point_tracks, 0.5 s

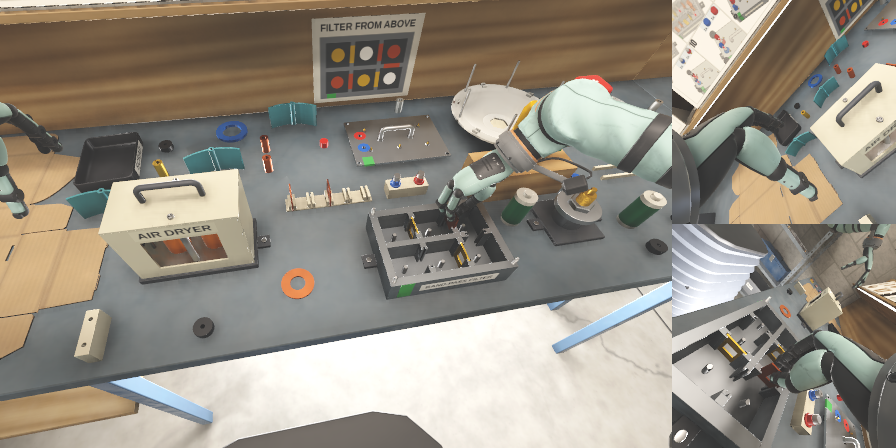R 197 -19 553, -9 57 81, -97 12 -20, 0, tips 13 34 104, 20 46 105, 6 45 105. L -334 -55 368, -2 59 81, 17 80 -58, 81, tips 13 10 103, 18 -89 104, 3 -90 105. Base. Head -10 46. Camera 1348, 3 -59 -81
0: (486.7, 159.2, 0.455)
1: (458.6, 211.0, 0.555)
2: (447.8, 212.4, 0.551)
3: (0.013, 0.034, 0.104)
4: (0.020, 0.046, 0.105)
5: (0.006, 0.045, 0.105)
10: (-69.5, 68.9, 0.271)
11: (16.9, 208.3, 0.339)
12: (49.1, 143.5, 0.397)
13: (0.013, 0.010, 0.103)
14: (0.018, -0.089, 0.104)
15: (0.003, -0.090, 0.105)
base: (0.000, 0.000, 0.000)
head: (-0.183, 0.801)

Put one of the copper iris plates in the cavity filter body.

0: (481.6, 171.6, 0.475)
1: (454.6, 219.7, 0.575)
2: (444.2, 221.0, 0.571)
3: (0.014, 0.040, 0.102)
4: (0.019, 0.042, 0.104)
5: (0.005, 0.042, 0.104)
10: (-69.0, 68.7, 0.271)
11: (17.1, 208.1, 0.339)
12: (49.3, 143.4, 0.397)
